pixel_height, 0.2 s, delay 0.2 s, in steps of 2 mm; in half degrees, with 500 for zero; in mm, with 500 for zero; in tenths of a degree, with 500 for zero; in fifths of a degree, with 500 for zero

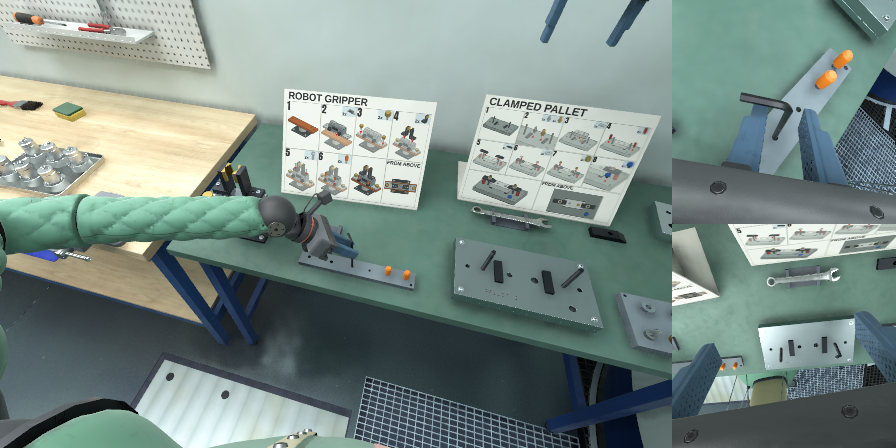R 463 228 657, 0 100 0, 99 0 -15, 110. L 34 622 446, 77 63 6, 24 -21 -95, 26. Base. Head 8 49. Camera 1556, 0 76 64, 100 0 0

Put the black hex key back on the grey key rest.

R579035664 L349248467500500500474 B500500500 E500500
